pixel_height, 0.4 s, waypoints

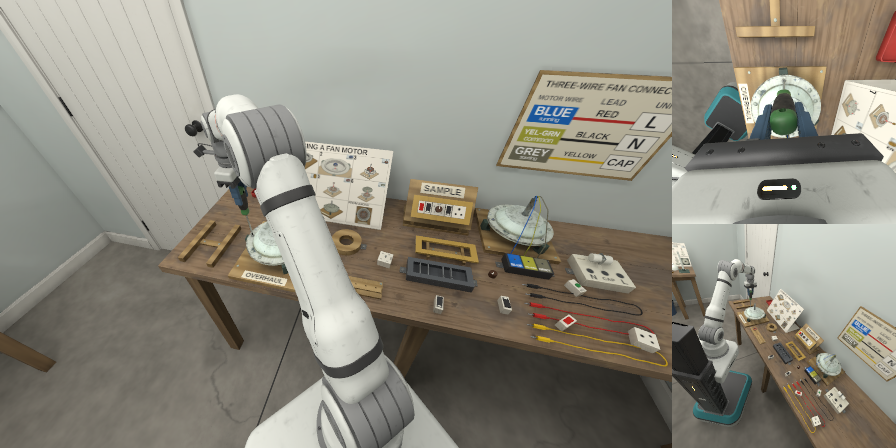R -291 488 652, 0 100 2, 15 -2 99, 31. Base. Head -35 43. Camera 706, 0 68 74, 100 0 0

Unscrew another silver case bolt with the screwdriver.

R241197214499395499491 B500500500
